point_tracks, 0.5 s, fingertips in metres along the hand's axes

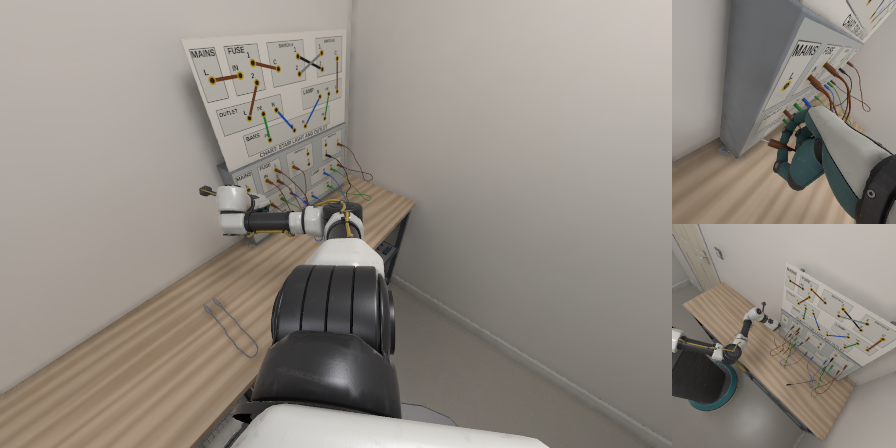R -298 -28 825, -16 61 77, 27 -73 63, 0, tips 19 35 106, 21 56 109, 7 45 62, -10 44 56, -22 42 50. Base. Head -84 43. Camera 750, 0 -73 -68
0: (249.6, 192.0, 0.732)
1: (252.8, 217.5, 0.819)
2: (255.5, 213.6, 0.831)
3 thumb: (0.019, 0.035, 0.106)
4 index: (0.021, 0.056, 0.109)
5 middle: (0.007, 0.045, 0.062)
6 ring: (-0.010, 0.044, 0.056)
7 little: (-0.022, 0.042, 0.050)
base: (0.000, 0.000, 0.000)
head: (-1.464, 0.747)

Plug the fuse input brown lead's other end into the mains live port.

0: (254.0, 182.5, 0.709)
1: (255.6, 200.3, 0.816)
2: (259.7, 196.7, 0.824)
3 thumb: (0.019, 0.044, 0.101)
4 index: (0.020, 0.047, 0.102)
5 middle: (0.007, 0.045, 0.063)
6 ring: (-0.010, 0.044, 0.055)
head: (-1.462, 0.747)
